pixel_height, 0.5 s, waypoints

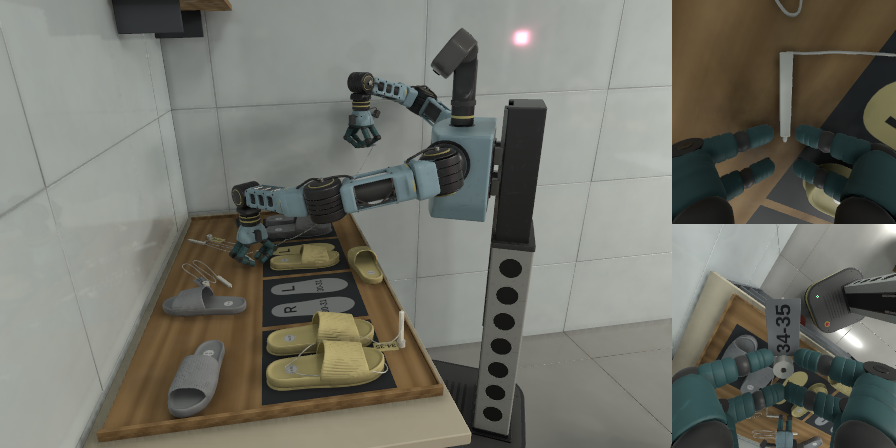R 77 324 1516, 0 100 0, 70 0 -71, 17, tips 19 -17 109, 19 16 109, -19 6 108, -19 -6 108. L -259 591 1189, 0 100 0, 79 0 62, 17, tips 19 17 109, 19 -17 109, -19 -16 109, -19 17 109. Base. Camera 599, -1 37 93, 100 3 0

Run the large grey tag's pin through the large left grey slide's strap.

R360149275500500500485t500504498i500493496m500497497r500503497 L254265005500500500492t500495500i500504501m500504501r500495501 B500500500
